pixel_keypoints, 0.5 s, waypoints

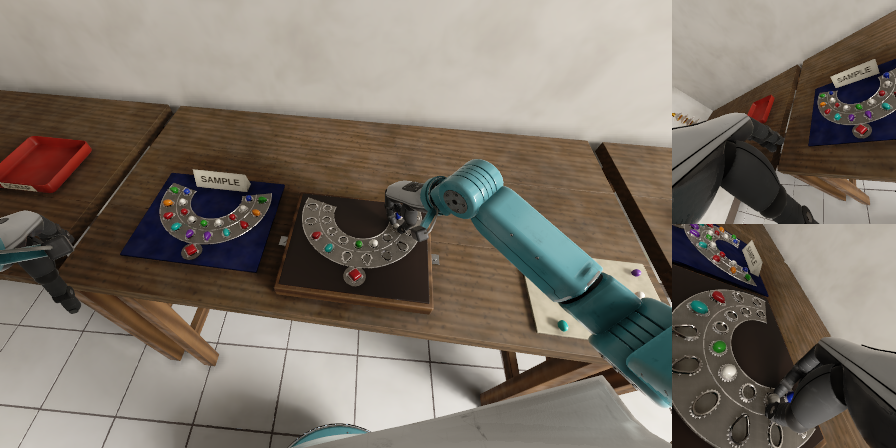R 127 -2 680, -1 59 81, -53 -69 50, 3, tips 15 32 124, 16 58 125, 6 43 72. L -371 63 445, -1 59 81, 53 69 -50, 96, tips 15 12 123, 21 -106 124, 4 -106 125. Base. Head -12 53. Camera 593, 0 -60 -80

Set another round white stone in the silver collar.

R571433486565501485556487490t500496500i500505500m500500500 L158488500 B499500500 E498500
